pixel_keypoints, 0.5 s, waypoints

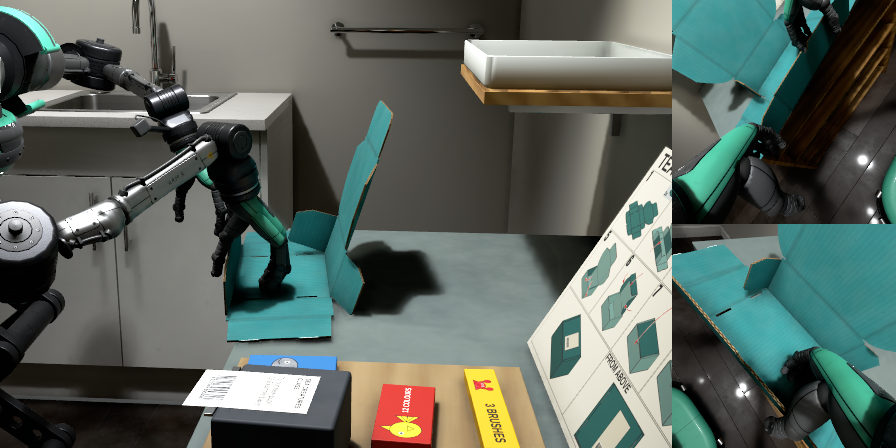R -142 76 1303, -37 89 25, 87 24 43, 61, tips 15 8 124, 21 85 125, 4 81 124, -12 80 121, -27 82 109. L -247 -4 1557, -16 93 33, -90 -28 34, 70, tips 15 -4 125, 21 -89 125, 4 -89 125, -13 -90 121, -27 -91 109. Base. Camera 1245, 1 -97 -26

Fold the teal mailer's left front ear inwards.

R434480502378574499428594501t500501500i500499501m500502501r500500500l500500500 L381411493356504485406512494t500500500i500501500m500500500r500500500l500499500 B500500500
